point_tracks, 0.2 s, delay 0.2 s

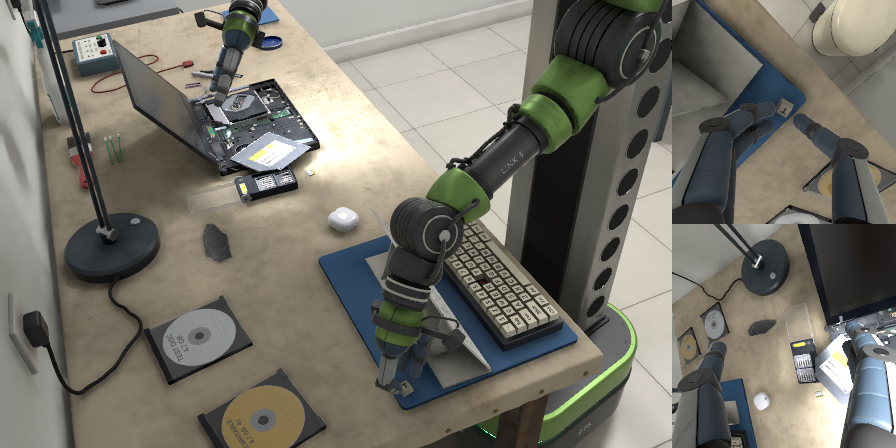R -219 -248 1253, -35 90 26, -16 -33 93, 126, tips 0 -75 146, 12 74 147, -12 74 147. L 95 217 951, 7 76 64, -53 58 -62, 20, tips 0 19 145, 12 -18 146, -12 -18 147. Base. Camera 824, -7 -76 -64
0: (238.8, 29.2, 1.222)
1: (218.4, 97.4, 1.185)
2: (219.0, 85.8, 1.321)
3: (0.000, -0.075, 0.146)
4: (0.012, 0.074, 0.147)
5: (-0.012, 0.074, 0.147)
10: (400.2, 318.4, 0.874)
11: (394.5, 384.8, 0.939)
12: (407.6, 364.6, 0.964)
13: (0.000, 0.019, 0.145)
14: (0.012, -0.018, 0.146)
15: (-0.012, -0.018, 0.147)
base: (0.000, 0.000, 0.000)

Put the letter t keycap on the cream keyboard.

10: (398.5, 325.1, 0.883)
11: (393.8, 390.3, 0.948)
12: (406.9, 370.1, 0.973)
13: (0.000, 0.020, 0.146)
